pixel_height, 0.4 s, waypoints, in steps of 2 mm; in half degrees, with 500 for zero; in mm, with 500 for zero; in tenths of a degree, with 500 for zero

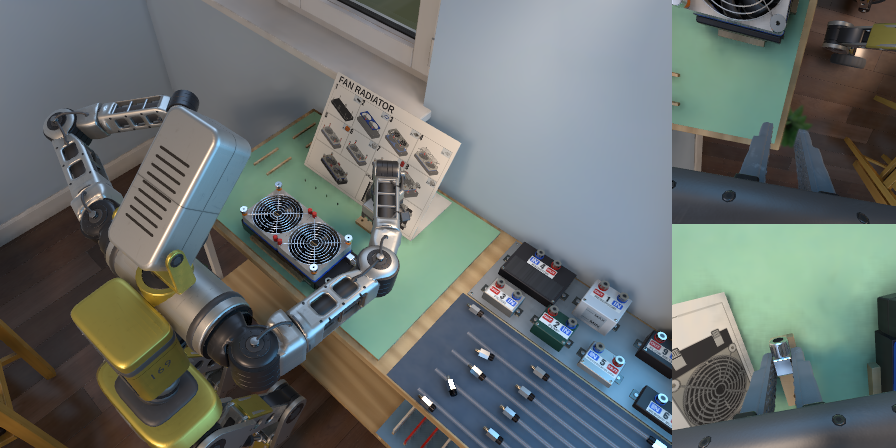R 124 1106 856, 0 100 0, -71 0 -70, 17. L -343 969 930, 0 100 0, -69 0 -72, 24. Base. Camera 1938, 0 79 62, 100 0 0

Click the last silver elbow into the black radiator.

R377220435500500500483 L201170484500500500500
